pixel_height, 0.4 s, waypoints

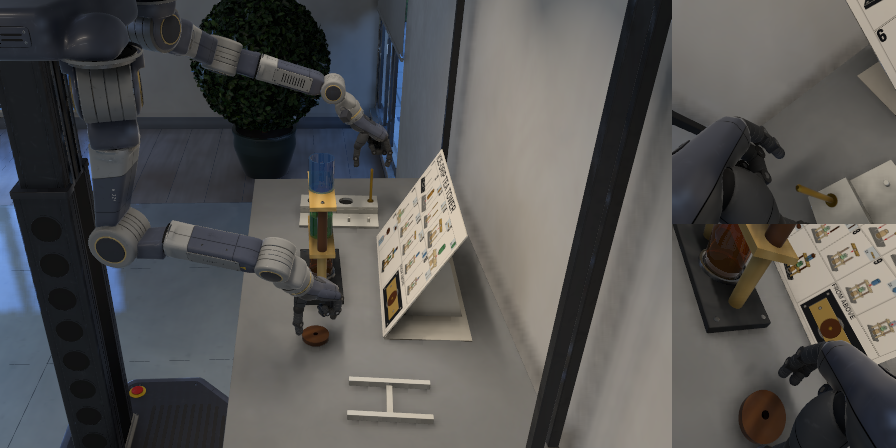R -27 887 1123, 0 100 -1, 73 1 68, 72, tips 15 3 125, 24 90 126, 6 90 126, -10 40 66, -22 39 60. L 116 786 1702, 0 100 0, -100 0 -5, 48, tips 15 -3 125, 15 -88 125, 6 -43 74, -10 -40 66, -22 -39 59. Base. Camera 939, 1 50 87, 100 -2 0

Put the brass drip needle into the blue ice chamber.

R314319052500500500499t500500500i500500500m500500500r500500500l500500500 L371166140500500500477t500484500i500517500m500499500r500500500l500500500 B500500500
